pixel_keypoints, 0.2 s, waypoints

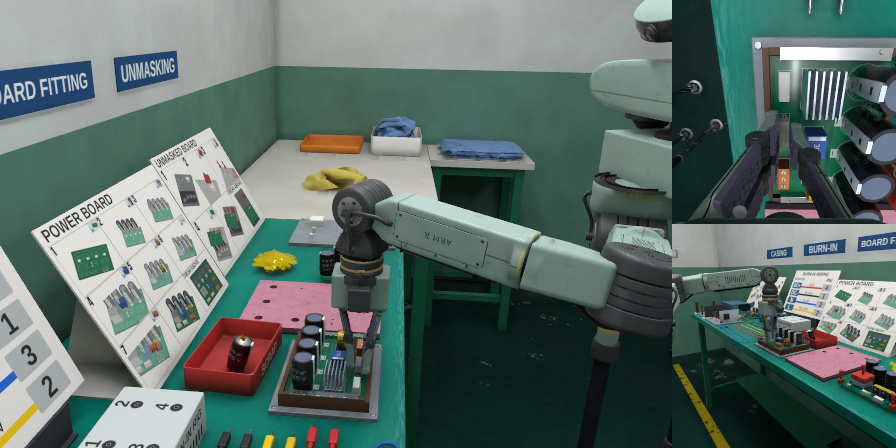R 36 207 928, -1 95 32, -99 -4 9, 9. Base. Camera 543, 1 -95 -32

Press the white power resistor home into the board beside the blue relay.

R524596502528701502516700502
